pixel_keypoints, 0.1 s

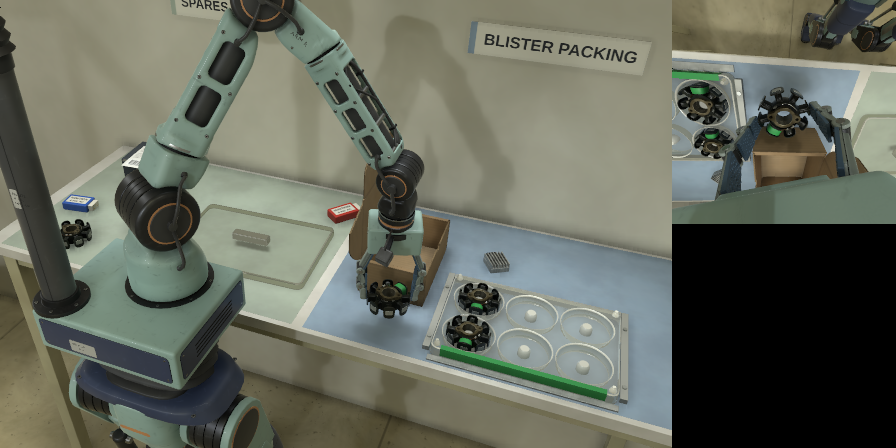R 104 128 1236, -1 74 67, -100 -3 2, 86. Base. Camera 897, 1 -83 -56

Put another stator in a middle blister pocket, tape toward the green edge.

R567531489589606481540591497 B500500500
